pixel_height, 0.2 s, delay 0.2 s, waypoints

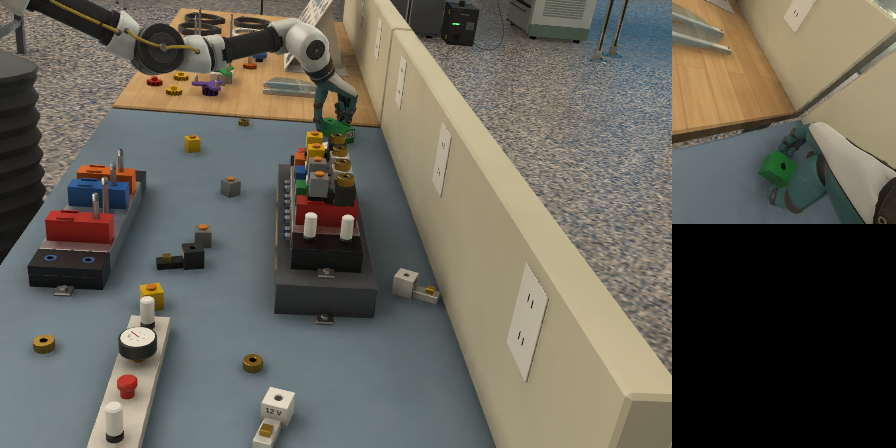R 40 538 1636, -1 100 0, 75 1 66, 50, tips 15 14 124, 24 79 125, 7 79 125, -10 40 66, -21 39 60. Base. Camera 564, 4 44 90, 100 -10 0

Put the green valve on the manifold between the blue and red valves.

R330122027500500500490t500506500i500495500m500496500r500500500l500500500 B500500500
